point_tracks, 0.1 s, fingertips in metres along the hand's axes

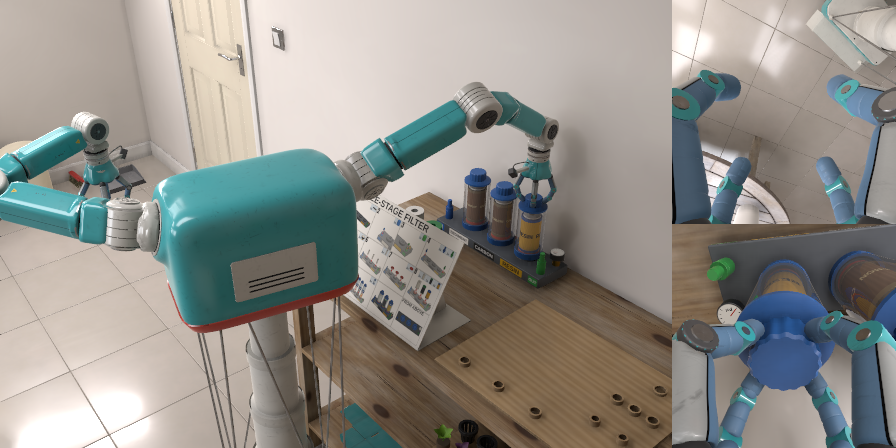R 553 -71 2065, 5 85 52, 28 -51 81, 42, tips 0 -27 123, 28 0 122, 0 28 123, -28 0 122. L -584 -50 1897, 4 85 52, 95 -19 23, 80, tips 0 46 123, 47 0 123, 0 -47 123, -46 0 123. Base. Camera 1259, -5 -85 -52
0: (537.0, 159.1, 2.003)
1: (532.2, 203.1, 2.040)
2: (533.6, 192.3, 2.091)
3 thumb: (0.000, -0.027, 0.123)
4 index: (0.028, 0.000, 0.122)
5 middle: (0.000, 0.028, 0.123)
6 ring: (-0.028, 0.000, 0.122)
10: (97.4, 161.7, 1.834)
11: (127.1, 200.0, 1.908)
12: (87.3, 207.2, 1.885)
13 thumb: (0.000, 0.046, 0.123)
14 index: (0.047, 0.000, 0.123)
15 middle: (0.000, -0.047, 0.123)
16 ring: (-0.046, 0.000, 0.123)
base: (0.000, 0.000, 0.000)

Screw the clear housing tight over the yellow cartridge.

0: (537.1, 158.7, 2.003)
1: (532.7, 202.7, 2.040)
2: (533.3, 191.7, 2.092)
3 thumb: (0.000, -0.029, 0.123)
4 index: (0.029, 0.000, 0.122)
5 middle: (0.000, 0.030, 0.123)
6 ring: (-0.029, 0.000, 0.122)
10: (97.5, 161.7, 1.835)
11: (127.1, 200.0, 1.909)
12: (87.3, 207.1, 1.886)
